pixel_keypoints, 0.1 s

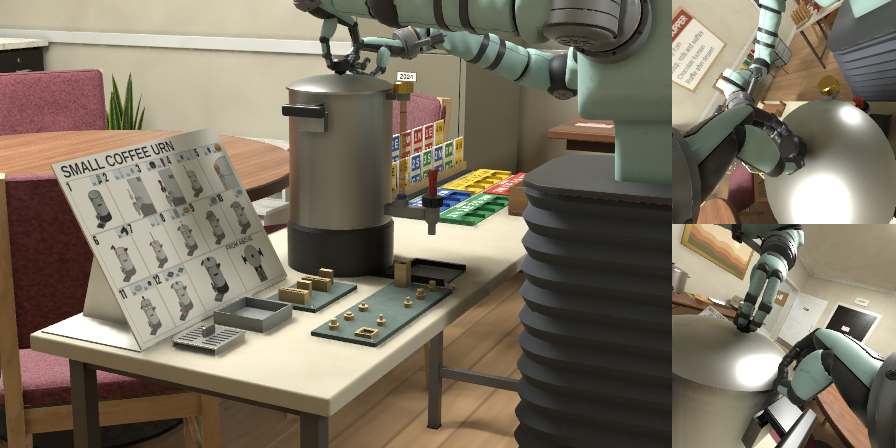R 37 -274 1985, -45 87 -21, -87 -48 -9, 0, tips 14 34 88, 16 42 90, 6 37 54. L 8 -294 1901, 1 97 25, -87 13 -48, 29, tips 14 -18 104, 20 -60 105, 5 -60 105. Base. Camera 548, 0 -97 -24

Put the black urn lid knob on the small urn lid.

R546206500523288500514280500t502510496i503491494m500501499 L504155501491257500516254501t499501500i500499500m500499500 B500500500
